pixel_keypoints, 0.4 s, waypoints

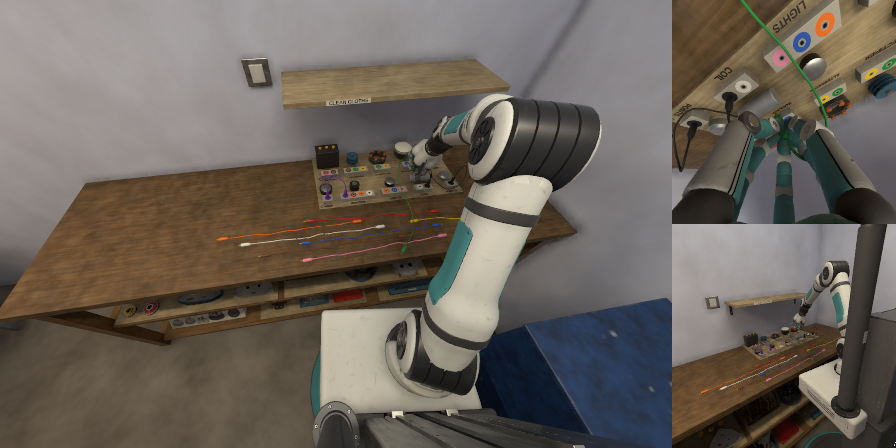R 316 -233 884, -2 11 99, -17 -98 10, 7, tips 0 -13 145, 11 -3 149, 6 9 146, -6 9 146, -11 -3 148. Base. Camera 723, 0 -58 -81

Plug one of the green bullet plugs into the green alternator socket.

R565387555555407549555401547t500510494i477507485m490486489r509486489l522506486 B500501500
